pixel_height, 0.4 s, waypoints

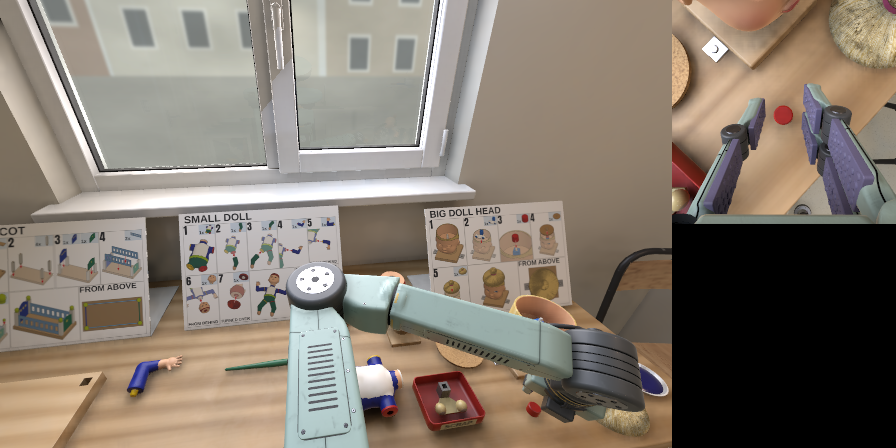R 384 515 295, 31 87 38, 77 0 -64, 33. Base. Head 20 28. Camera 575, 0 47 88, 100 0 0

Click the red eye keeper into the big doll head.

R536403028500500500500 B500500500 E499500
